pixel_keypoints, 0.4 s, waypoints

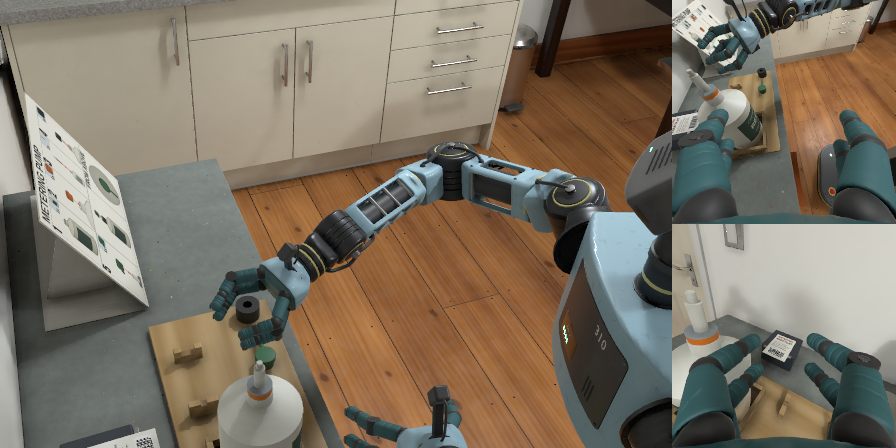R -154 148 1114, -72 58 -38, -69 -62 37, 47, tips 18 -32 131, 19 32 131, -19 31 131, -19 -32 131. L 85 258 962, -28 -13 95, 96 -1 28, 112, tips 19 66 131, 19 -66 131, -19 -66 131, -19 66 131. Base. Camera 1092, 6 -75 -66

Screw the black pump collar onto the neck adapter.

R416544513373645556346593548t500500500i500500500m500500500r500500500 L601853500610788500516802500 B500500500
